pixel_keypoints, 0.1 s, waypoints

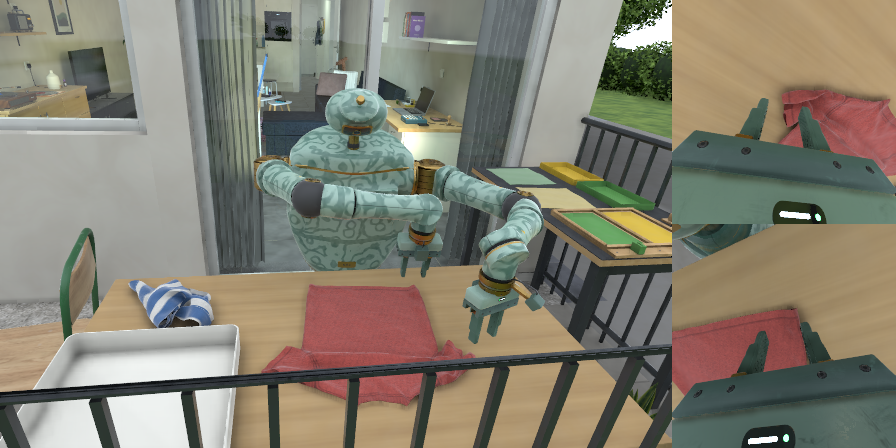R 215 133 1146, -5 81 58, 100 2 5, 46. L 320 238 898, -4 90 43, -89 16 -42, 44. Base. Camera 1461, 4 -90 -43

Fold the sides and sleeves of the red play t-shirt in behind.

R584520502565570502588570502 L656594499634668499656656500 B500500500
